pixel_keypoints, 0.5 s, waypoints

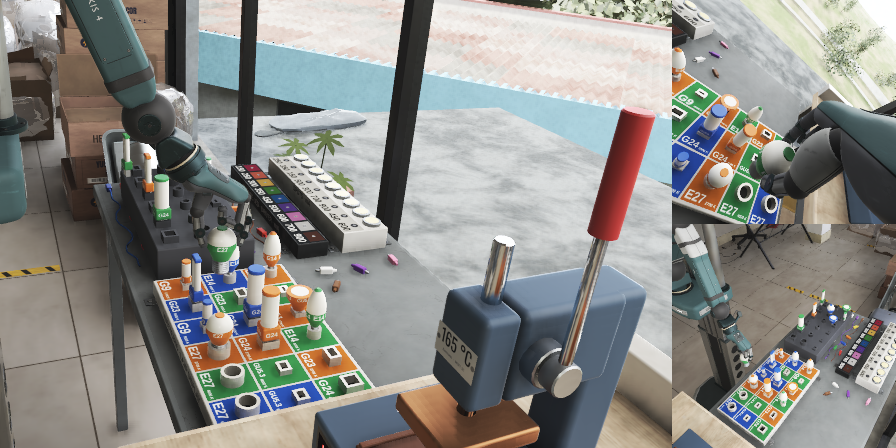R -185 24 1108, -10 90 42, 96 -2 28, 27, tips 15 17 124, 15 74 125, 6 45 62. Base. Camera 787, 10 -90 -42

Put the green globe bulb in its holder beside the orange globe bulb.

R389417501376520503396519499t500515498i501485497m500499501 B560500500
